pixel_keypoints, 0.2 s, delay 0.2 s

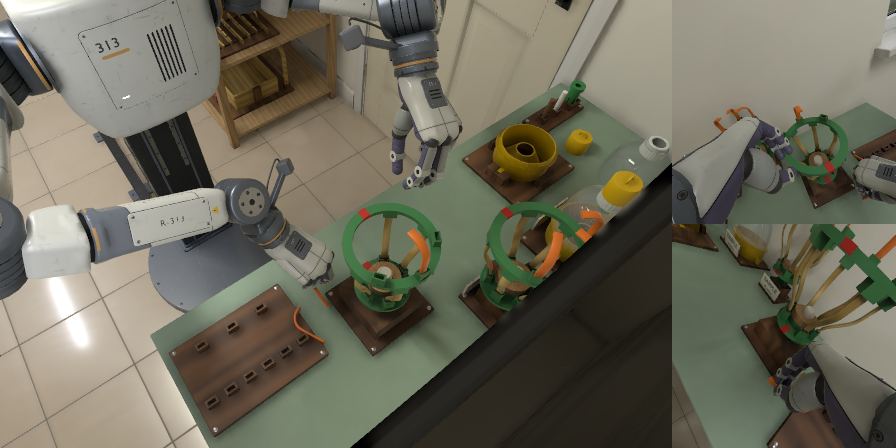R -39 89 846, 3 50 87, 90 37 -24, 0, tips 16 39 124, 24 52 126, 6 53 125, -10 42 56, -22 41 51. L 102 -74 671, -20 71 67, -57 -65 51, 17, tips 15 -31 125, 24 -63 125, 7 -63 125, -10 -40 66, -21 -39 60. Base. Camera 812, 0 -53 -85

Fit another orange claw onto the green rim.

R470544455468566471477576473t505540476i494477488m498480488r500501500l500500500 L569315512554419510564437504t500500500i500499500m500500500r500500500l500500500
